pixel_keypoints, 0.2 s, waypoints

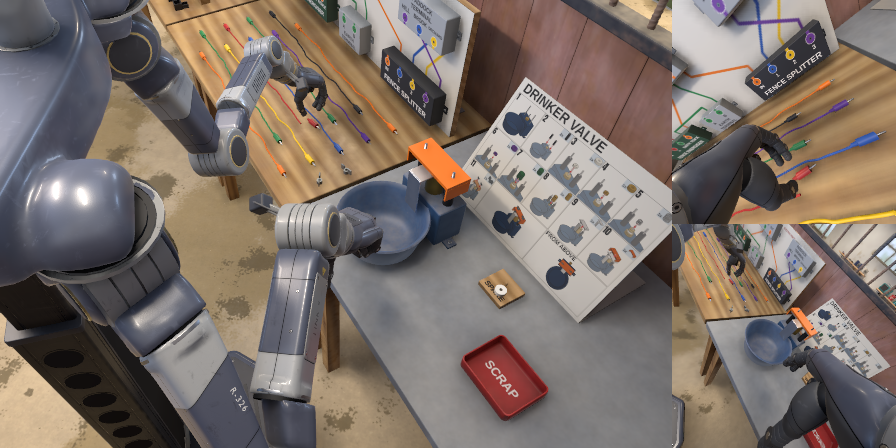R 15 55 915, 1 63 78, 52 -67 53, 96, tips 15 -12 123, 24 105 124, 6 106 125, -10 40 66, -22 39 60. L -66 -300 1434, -1 61 79, -77 50 -40, 27, tips 15 -26 124, 24 -67 125, 6 -68 125, -10 -40 66, -22 -39 60. Base. Camera 978, -1 -63 -78

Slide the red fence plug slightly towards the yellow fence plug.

R508478500t500500500i499500500r500500499l501500500 L474273504467338503483324505t500500500i500500500m500500500r500500500l500500500 B500500500
